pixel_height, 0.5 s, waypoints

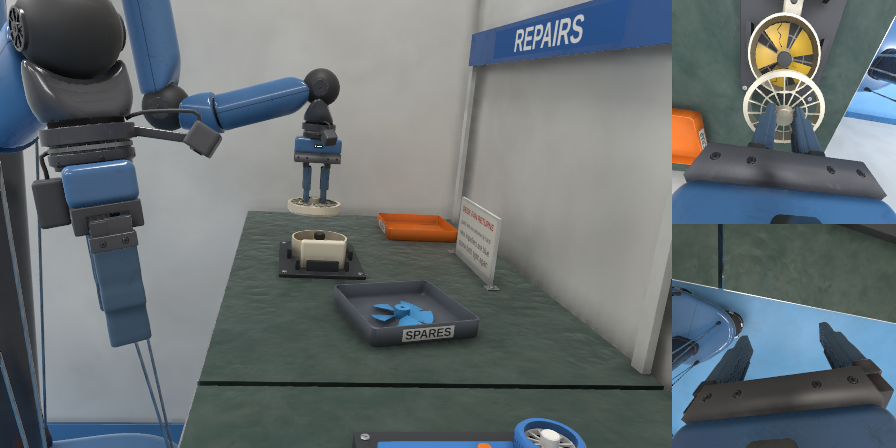R -167 188 425, 17 98 -5, 45 -12 -89, 94. L -31 219 1133, 0 100 0, -100 0 -9, 25. Base. Camera 335, 2 24 97, 100 -7 0

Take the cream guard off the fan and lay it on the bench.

R120308146 L308192112500611500476 B500500500
